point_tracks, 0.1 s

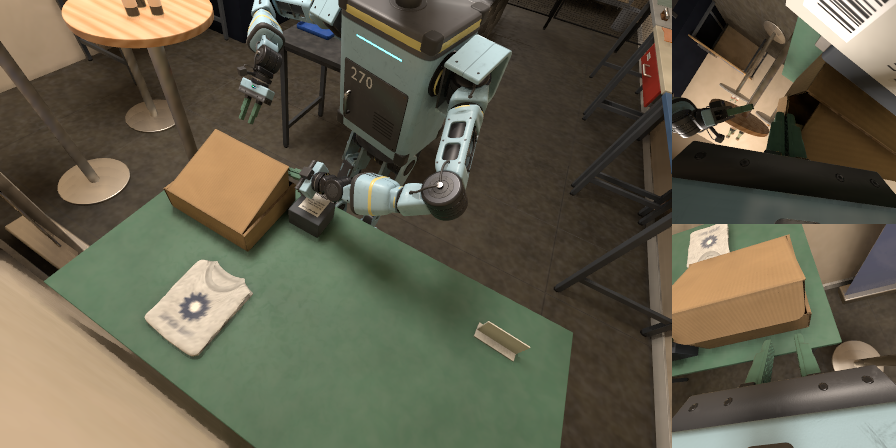R -315 -373 1111, -42 88 24, -85 -47 23, 30. L -150 -172 1048, -77 -33 54, -50 84 -21, 2. Base. Camera 900, 10 -58 -81
0: (258.1, 84.2, 1.082)
1: (251.3, 120.2, 1.105)
2: (240.2, 114.7, 1.116)
10: (316.7, 180.5, 0.983)
11: (288.2, 174.0, 1.046)
12: (291.8, 168.7, 1.051)
base: (0.000, 0.000, 0.000)

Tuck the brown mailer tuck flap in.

0: (258.2, 84.2, 1.083)
1: (251.3, 120.2, 1.105)
2: (240.3, 114.7, 1.117)
10: (317.2, 180.8, 0.988)
11: (288.3, 175.0, 1.049)
12: (291.6, 170.5, 1.055)
